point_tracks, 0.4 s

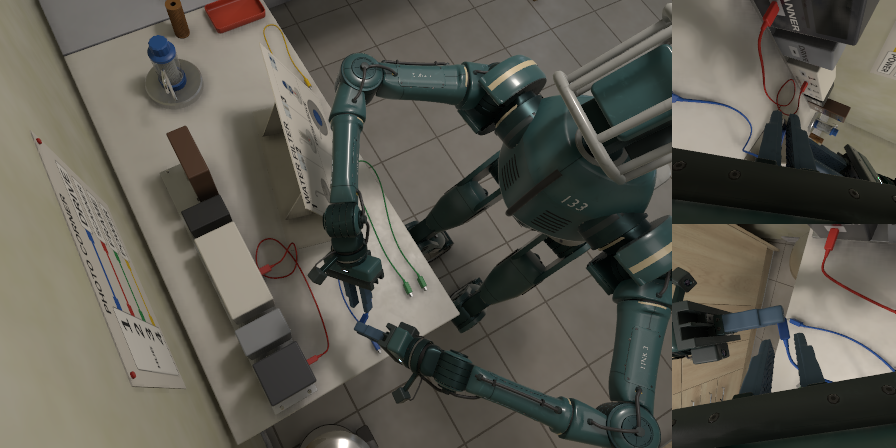R 51 165 973, 18 82 54, -79 -20 58, 24. L 55 222 986, -77 -23 59, -41 -53 -74, 7. Base. Camera 1134, 7 -34 -94
0: (350.2, 257.0, 0.908)
1: (368.5, 305.3, 0.960)
2: (351.2, 299.0, 0.985)
10: (410.6, 350.9, 0.915)
11: (359.0, 326.0, 0.976)
12: (363.6, 330.6, 0.996)
base: (0.000, 0.000, 0.000)

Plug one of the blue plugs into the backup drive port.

0: (354.8, 270.7, 0.929)
1: (372.2, 317.2, 0.982)
2: (355.1, 310.7, 1.007)
10: (410.7, 350.8, 0.915)
11: (359.6, 326.5, 0.978)
12: (363.0, 330.0, 0.993)
